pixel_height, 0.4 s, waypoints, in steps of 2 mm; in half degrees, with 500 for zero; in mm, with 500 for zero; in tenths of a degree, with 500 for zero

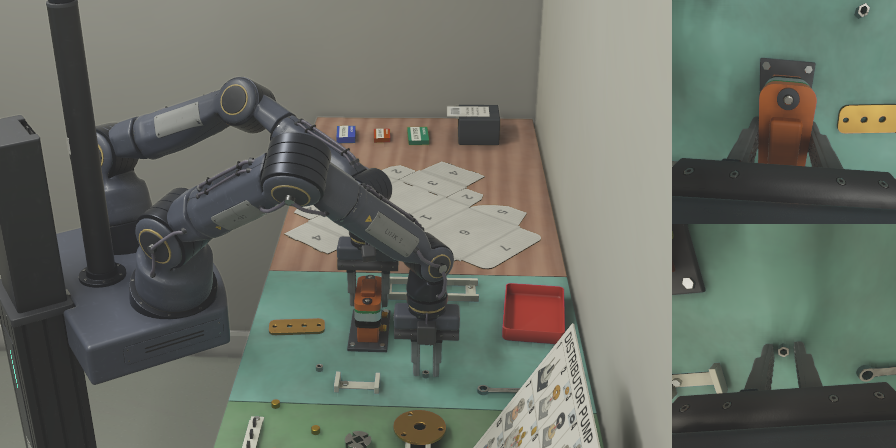R 129 1033 1483, 0 100 0, 100 0 -9, 23. L 33 978 1633, 0 100 0, -100 0 10, 48. Base. Camera 1911, -1 45 89, 100 3 0

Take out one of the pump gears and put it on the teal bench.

R419338465500500501520 L367272493499499500490 B500500501
